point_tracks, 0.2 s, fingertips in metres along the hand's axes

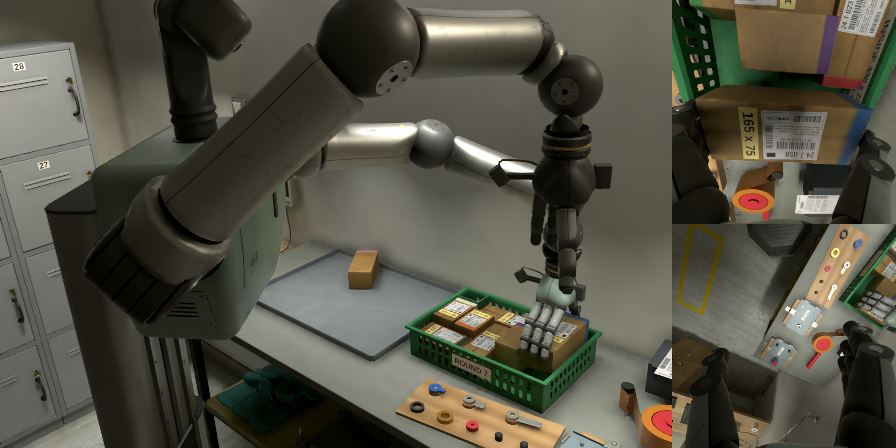R 308 45 885, 7 93 37, 18 -38 91, 126, tips 0 -75 145, 23 74 147, 0 74 147, -23 74 147. L 467 234 1362, 7 92 39, 71 -32 63, 126, tips 0 90 135, 23 -90 136, 0 -90 136, -23 -89 136. Base. Camera 869, -7 -93 -37
0: (563.3, 172.2, 0.840)
1: (565.5, 279.5, 0.818)
2: (551.2, 234.6, 0.951)
3 thumb: (0.000, -0.075, 0.145)
4 index: (0.023, 0.074, 0.147)
5 middle: (0.000, 0.074, 0.147)
6 ring: (-0.023, 0.074, 0.147)
10: (558.3, 283.3, 1.316)
11: (570.7, 318.9, 1.408)
12: (537.1, 348.4, 1.316)
13 thumb: (0.000, 0.090, 0.135)
14 index: (0.023, -0.090, 0.136)
15 middle: (0.000, -0.090, 0.136)
16 ring: (-0.023, -0.089, 0.136)
base: (0.000, 0.000, 0.000)

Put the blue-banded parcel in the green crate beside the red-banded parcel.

0: (563.1, 172.2, 0.840)
1: (565.3, 279.5, 0.818)
2: (551.1, 234.5, 0.951)
10: (558.4, 285.4, 1.317)
11: (570.9, 320.8, 1.409)
12: (537.2, 350.4, 1.317)
13 thumb: (0.000, 0.083, 0.139)
14 index: (0.023, -0.086, 0.138)
15 middle: (0.000, -0.088, 0.137)
16 ring: (-0.023, -0.083, 0.139)
